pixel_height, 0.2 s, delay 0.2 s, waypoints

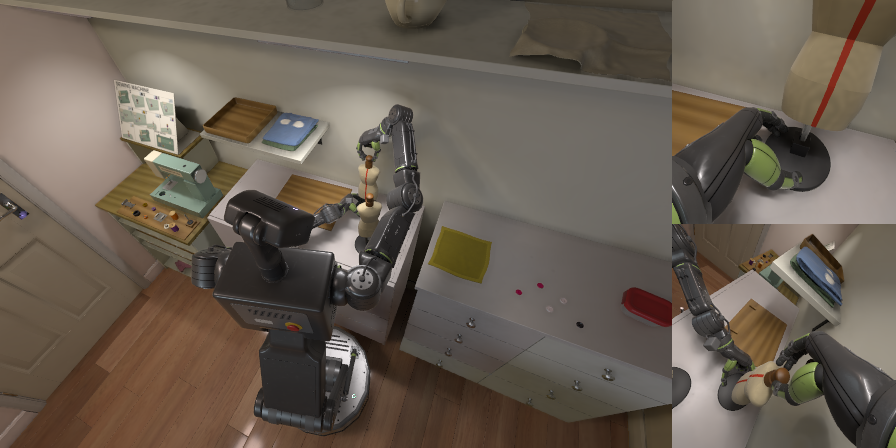R 69 825 944, 0 100 -1, -91 0 42, 23, tips 15 28 124, 24 66 125, 6 67 125, -10 41 65, -21 39 59. L 39 1120 942, 72 68 13, 9 9 -99, 66, tips 15 -6 124, 24 -87 125, 6 -87 125, -10 -40 66, -21 -39 60. Base. Camera 1147, -6 80 60, 100 7 0

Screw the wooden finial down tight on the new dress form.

R369156321501521499498t500499500i500495500m500501500r500500499l500500500 L361206023500500501498t497498500i500500500m500499501r500500499l500500500 B500500500
